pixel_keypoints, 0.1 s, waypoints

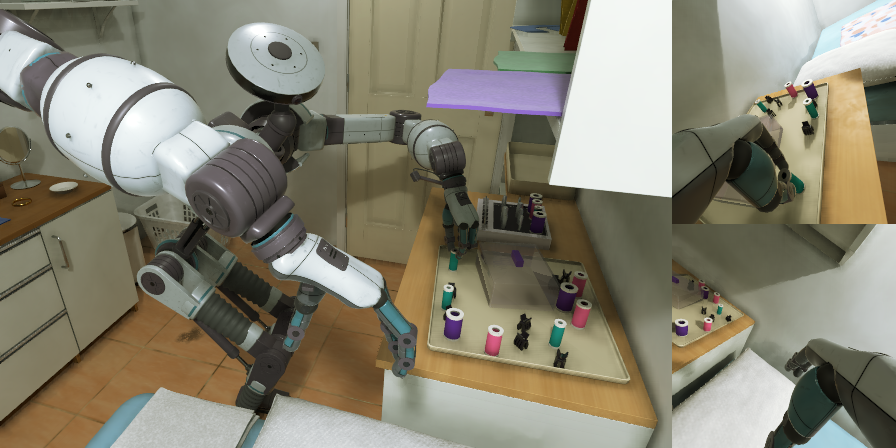R 12 159 592, 0 89 45, 98 9 -18, 119, tips 21 -14 152, 30 130 154, 6 130 155. L 328 70 1249, 0 89 45, -37 -42 83, 9, tips 22 -36 153, 24 -76 155, 9 -54 91. Base. Camera 701, 0 -89 -45

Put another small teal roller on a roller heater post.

R509565500 L624477500616534497620539502t501487496i502513495m500500496 B500500500
